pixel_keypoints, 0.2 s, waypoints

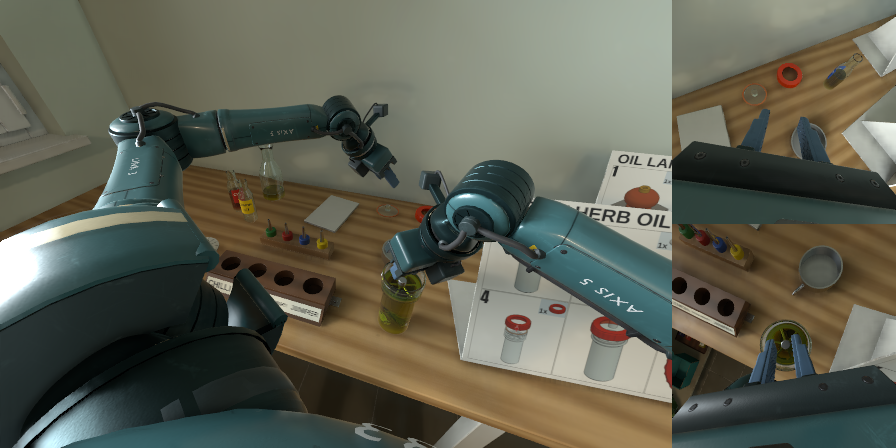R 117 76 425, -13 47 87, 95 -20 25, 23. L 123 -112 616, 55 38 74, 53 53 -67, 40. Base. Head 48 38. Camera 482, 0 -79 -62

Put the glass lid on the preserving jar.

R618493408564554429587543432 L518420671550452653536440643 B500500500
